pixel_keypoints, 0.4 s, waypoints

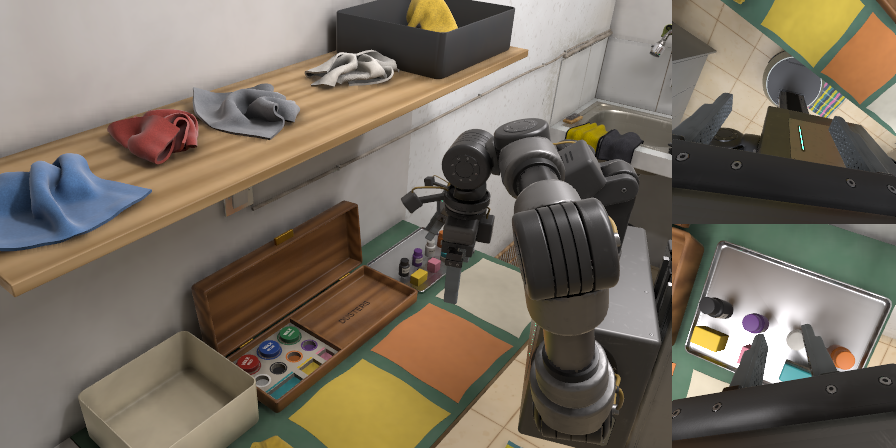R 275 23 1836, -44 74 51, 14 -51 85, 39. L 199 82 1034, 0 85 52, 32 -49 81, 110. Base. Camera 1060, 0 -86 -52

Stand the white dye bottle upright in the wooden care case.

R617467508595520511596506506 L627479499626542500614609499 B500500500
